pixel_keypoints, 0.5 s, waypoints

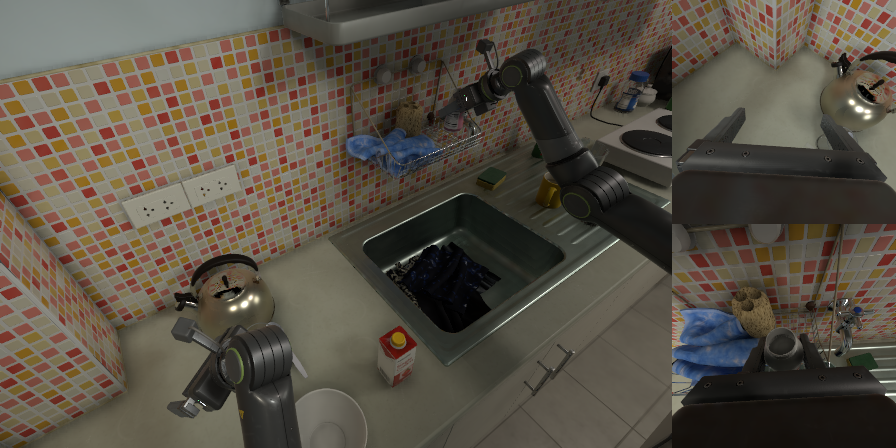R 294 -292 909, -39 8 92, 83 -40 39, 44. L -225 247 591, -62 38 69, 37 -63 68, 110. Camera 759, -5 -75 -66

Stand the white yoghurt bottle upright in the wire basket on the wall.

R639328557597357553613348548 L394707500
